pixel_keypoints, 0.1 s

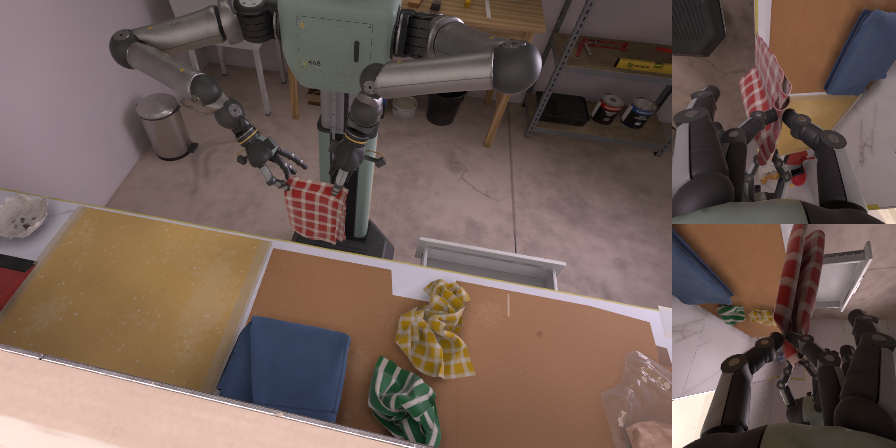R -137 -113 1159, 58 72 38, 35 -64 68, 0, tips 0 -9 146, 23 77 145, 0 8 148, -23 77 146. L 0 -94 1127, -31 75 58, -12 57 -81, 0, tips 0 6 144, 23 -77 145, 0 -11 147, -23 -84 143. Base. Camera 1979, 1 -61 -79

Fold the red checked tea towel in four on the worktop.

R420389499447441500450435500t500527484i500500501m500460473r500501500 L515390499499449499500444499t500478487i500500500m500538476r500495497 B500500500
